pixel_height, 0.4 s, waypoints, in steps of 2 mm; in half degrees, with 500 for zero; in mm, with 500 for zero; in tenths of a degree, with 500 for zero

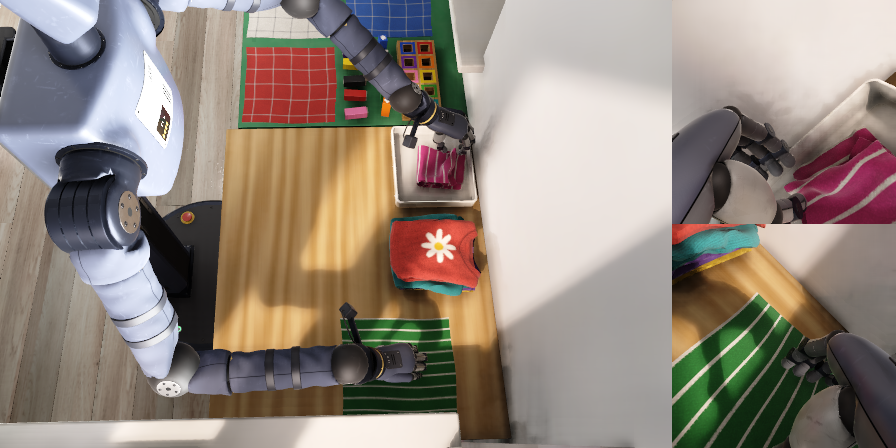R 131 1178 157, 0 100 0, 99 0 17, 84, tips 15 -2 125, 21 96 126, 4 96 125, -12 97 121, -27 96 107. L 303 1171 674, 21 98 -3, -97 21 15, 25, tips 15 -27 124, 21 -67 125, 4 -66 125, -13 -67 122, -27 -69 109. Base. Camera 1985, 1 93 37, 100 -1 0

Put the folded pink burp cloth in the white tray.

R391359404500500500499t500500500i500500500m500500500r500500500l500502500 L433133434499503497499t500500500i500500500m500500500r500500500l500500500 B500500500
